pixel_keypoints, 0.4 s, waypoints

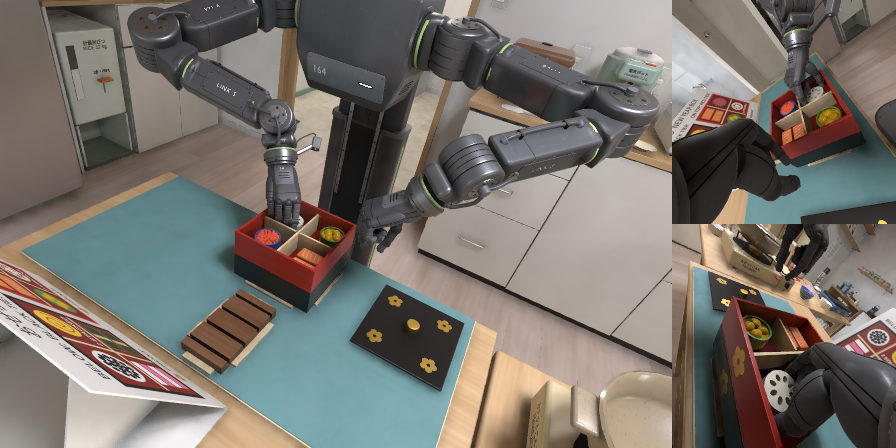R -92 -2 785, -8 82 56, 23 56 -79, 34, tips 12 7 105, 12 72 105, 5 37 62, -8 34 55, -18 33 49. L 61 34 646, -17 79 59, 97 22 -3, 6, tips 12 -26 105, 13 -53 105, 5 -36 63, -9 -34 55, -18 -33 50. Base. Camera 1281, 17 -79 -59

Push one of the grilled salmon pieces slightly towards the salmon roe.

R455399480453472479457492484t500500500i500499500m500500500r500500501l500500501 L553437500542531500529527500t500501500i499500501m500500500r500500500l500500500 B500500500
